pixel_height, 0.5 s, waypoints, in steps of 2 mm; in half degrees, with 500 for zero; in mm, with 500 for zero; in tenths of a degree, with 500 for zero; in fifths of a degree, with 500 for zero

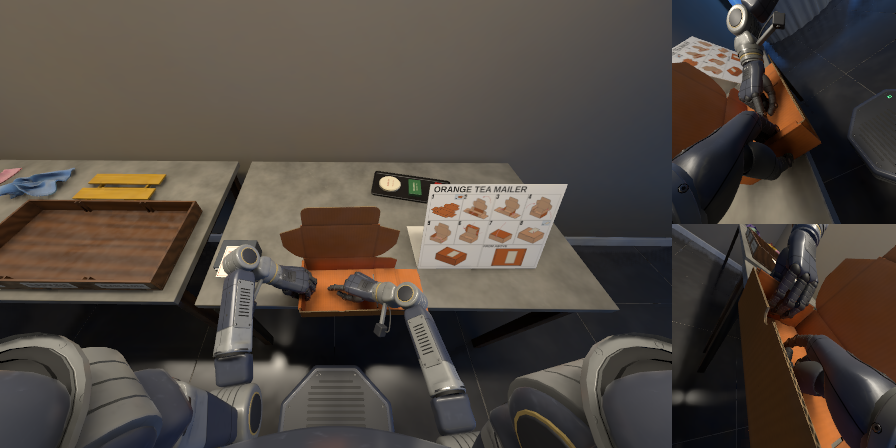R 39 735 278, -25 96 14, -83 -29 47, 0, tips 33 78 94, 29 110 121, 5 40 64, -10 38 58, -22 38 55. L -110 692 261, 5 100 -1, -100 5 -3, 6, tips 16 -43 123, 21 -64 128, 4 -64 128, -13 -78 122, -28 -72 109. Base. Head 0 52. Camera 1526, 0 78 62, 100 0 0

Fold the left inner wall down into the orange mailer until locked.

R348298386496500492500t500500500i496470505m500500500r500500500l500500500 L301294422500500499494t504479489i500507498m501509497r500500500l499501500 B500500500
